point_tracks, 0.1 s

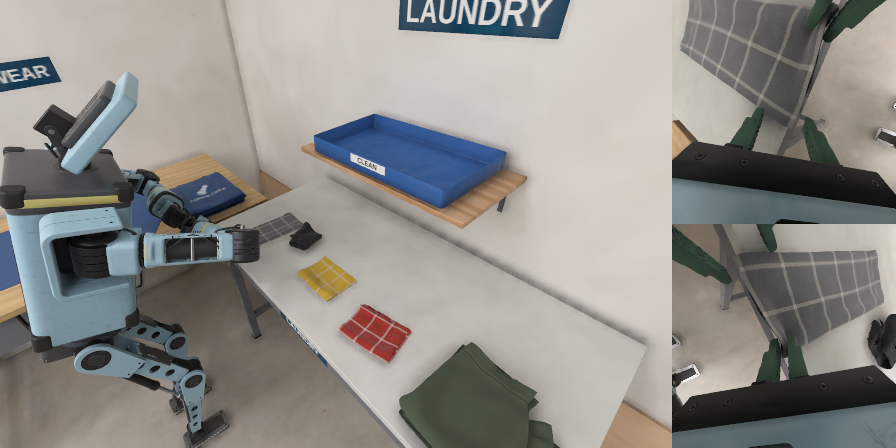R -426 116 1306, 38 32 87, 70 -72 -4, 11. L -497 73 1389, 61 49 62, -51 84 -18, 56. Base. Camera 860, -6 -80 -59
0: (206.5, 244.3, 1.202)
1: (225.5, 254.9, 1.307)
2: (230.8, 249.4, 1.306)
10: (192.9, 226.4, 1.315)
11: (212.7, 247.9, 1.382)
12: (222.8, 232.6, 1.396)
base: (0.000, 0.000, 0.000)

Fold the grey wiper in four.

0: (206.5, 244.2, 1.202)
1: (225.9, 254.5, 1.307)
2: (230.4, 249.9, 1.306)
10: (192.2, 225.9, 1.311)
11: (214.3, 244.0, 1.381)
12: (220.0, 235.6, 1.389)
